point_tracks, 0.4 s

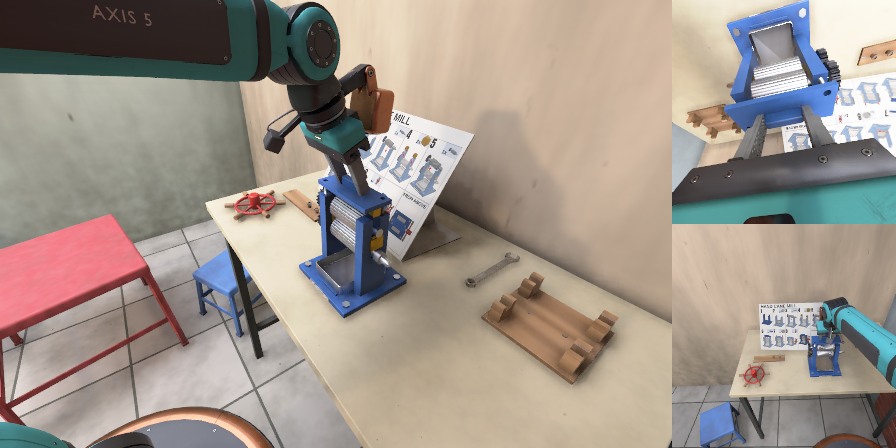R 27 -74 531, 33 65 69, -57 -45 69, 50. Camera 448, -1 -84 -54
0: (326.3, 119.6, 0.449)
1: (363.3, 187.7, 0.507)
2: (339.0, 173.6, 0.555)

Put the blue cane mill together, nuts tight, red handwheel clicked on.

0: (326.2, 130.7, 0.458)
1: (360.7, 195.1, 0.519)
2: (340.4, 182.7, 0.561)
